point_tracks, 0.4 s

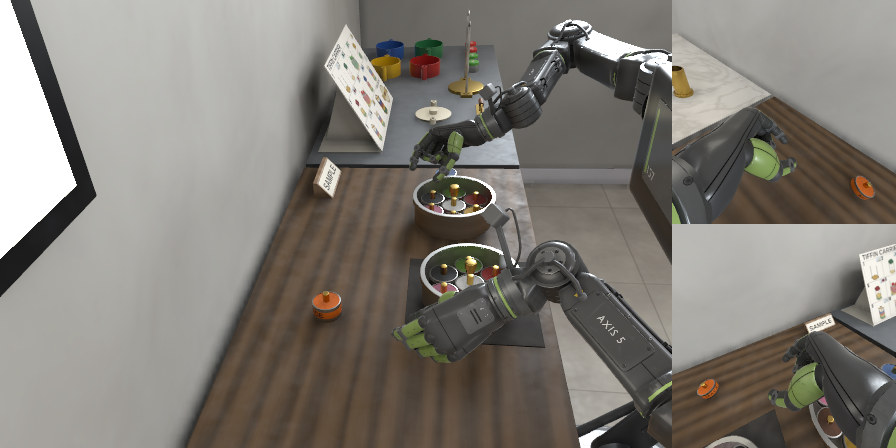R 186 -111 1225, -53 85 2, -65 -42 64, 32, tips 15 14 125, 15 79 125, 6 44 74, -10 40 66, -21 39 60. L 104 146 851, -50 28 82, 71 -42 57, 13, tips 15 -27 124, 15 -66 125, 7 -44 74, -10 -40 66, -21 -39 60. Base. Camera 778, -7 -84 -54
0: (455.6, 119.9, 1.222)
1: (434.4, 173.9, 1.208)
2: (415.7, 164.9, 1.241)
3: (0.015, 0.014, 0.125)
4: (0.015, 0.079, 0.125)
5: (0.006, 0.044, 0.074)
6: (-0.010, 0.040, 0.066)
7: (-0.021, 0.039, 0.060)
10: (463.1, 311.6, 0.752)
11: (414.2, 318.4, 0.860)
12: (399.5, 330.4, 0.841)
13: (0.015, -0.027, 0.124)
14: (0.015, -0.066, 0.125)
15: (0.007, -0.044, 0.074)
16: (-0.010, -0.040, 0.066)
17: (-0.021, -0.039, 0.060)
base: (0.000, 0.000, 0.000)

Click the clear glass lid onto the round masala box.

0: (462.0, 111.6, 1.260)
1: (431.0, 159.9, 1.257)
2: (418.4, 150.0, 1.297)
5: (0.006, 0.043, 0.073)
6: (-0.010, 0.040, 0.065)
7: (-0.022, 0.039, 0.059)
10: (463.2, 311.2, 0.751)
11: (414.3, 318.1, 0.860)
12: (399.5, 330.1, 0.841)
